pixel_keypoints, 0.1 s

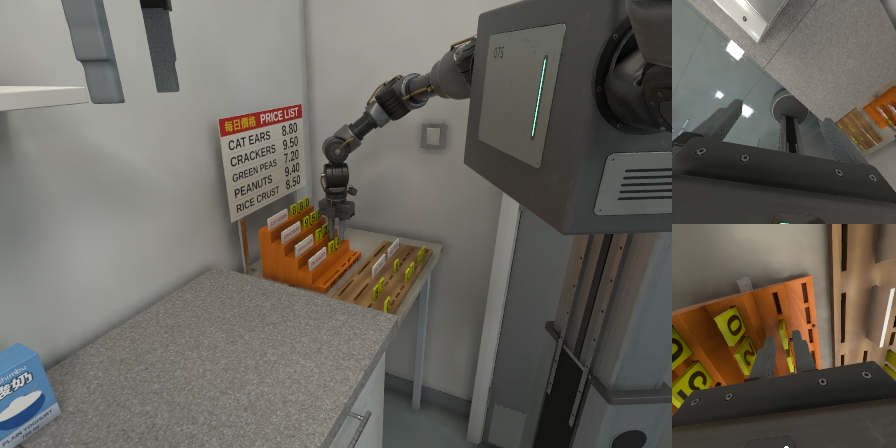R 3 38 1303, 2 92 38, 89 16 -43, 24. L -169 -122 339, 2 92 38, -3 -38 92, 110. Base. Camera 1435, -2 -92 -38

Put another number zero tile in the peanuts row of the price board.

R500456484495506485507509485 L271093499 B500500500
